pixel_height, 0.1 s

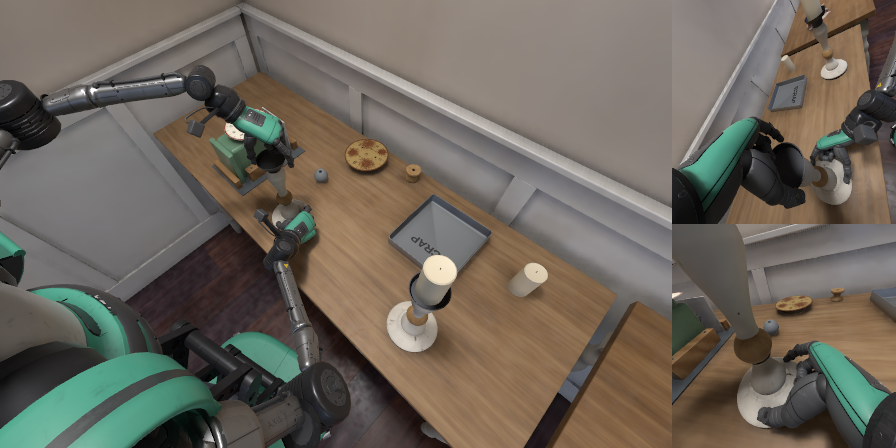R -193 769 512, -41 69 60, 81 -2 58, 54, tips 25 2 124, 20 97 125, 6 44 68, -10 41 61, -21 40 55. L -197 538 526, -2 100 0, -99 -2 17, 54, tips 15 1 124, 15 -92 125, 7 -44 74, -10 -40 65, -22 -40 59. Base. Camera 794, -7 84 53, 100 8 0

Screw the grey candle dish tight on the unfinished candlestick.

R292217026496500501482t491510500i496484501m500500497r500500497l500501499 L272160254499500501484t502493501i500500500m500500500r500499500l500501501 B500500500
